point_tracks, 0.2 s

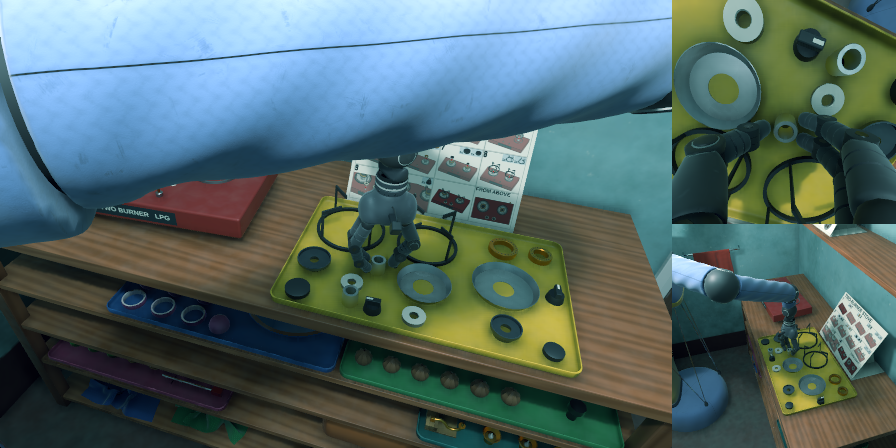R 92 73 949, -5 79 61, -100 -2 -6, 35, tips 0 -29 176, 15 28 178, -15 28 178. Base. Camera 677, 5 -79 -61
0: (385.8, 212.0, 0.875)
1: (392.0, 258.4, 0.950)
2: (366.0, 258.0, 0.947)
3: (0.000, -0.029, 0.176)
4: (0.015, 0.028, 0.178)
5: (-0.015, 0.028, 0.178)
base: (0.000, 0.000, 0.000)

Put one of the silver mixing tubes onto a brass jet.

0: (385.9, 212.0, 0.876)
1: (390.3, 258.4, 0.950)
2: (367.8, 258.0, 0.948)
3: (0.000, -0.026, 0.177)
4: (0.015, 0.024, 0.178)
5: (-0.015, 0.023, 0.178)
